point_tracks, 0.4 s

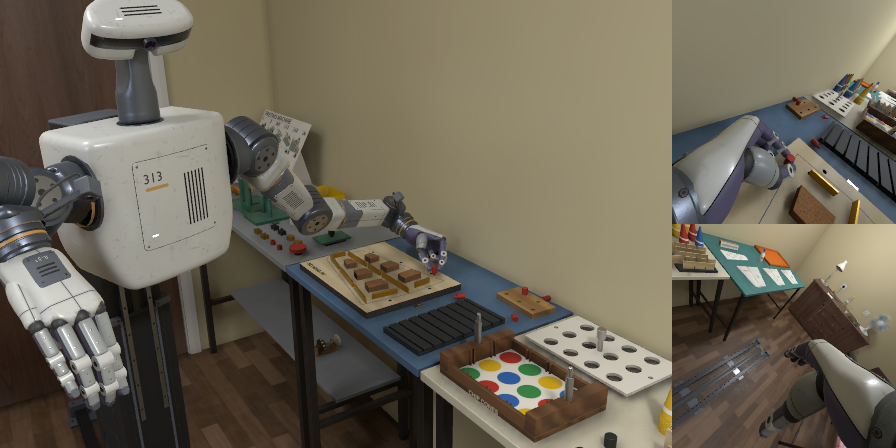R -272 158 730, 5 94 34, 76 18 -62, 96, tips 15 -12 123, 21 106 124, 4 106 125, -13 107 122, -28 104 102. L 258 110 1756, 1 80 -59, -100 4 3, 2, tips 16 -34 124, 16 -58 126, 6 -44 68, -10 -41 60, -21 -40 55. Base. Camera 751, -5 -94 -34
0: (64.4, 266.7, 0.690)
1: (57.7, 351.9, 0.766)
2: (114.7, 385.9, 0.695)
3: (0.015, -0.012, 0.123)
4: (0.021, 0.106, 0.124)
5: (0.004, 0.106, 0.125)
6: (-0.013, 0.107, 0.122)
7: (-0.028, 0.104, 0.102)
10: (429.4, 228.2, 1.827)
11: (429.5, 265.5, 1.756)
12: (437.9, 265.2, 1.755)
13: (0.016, -0.034, 0.124)
14: (0.016, -0.058, 0.126)
15: (0.006, -0.044, 0.068)
16: (-0.010, -0.041, 0.060)
17: (-0.021, -0.040, 0.055)
base: (0.000, 0.000, 0.000)

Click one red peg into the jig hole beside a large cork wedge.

0: (65.0, 266.4, 0.690)
1: (58.2, 351.7, 0.767)
2: (115.2, 385.7, 0.695)
10: (429.4, 228.8, 1.828)
11: (428.8, 266.2, 1.757)
12: (438.5, 265.9, 1.756)
13: (0.016, -0.030, 0.124)
14: (0.015, -0.061, 0.126)
16: (-0.010, -0.041, 0.061)
17: (-0.022, -0.040, 0.055)
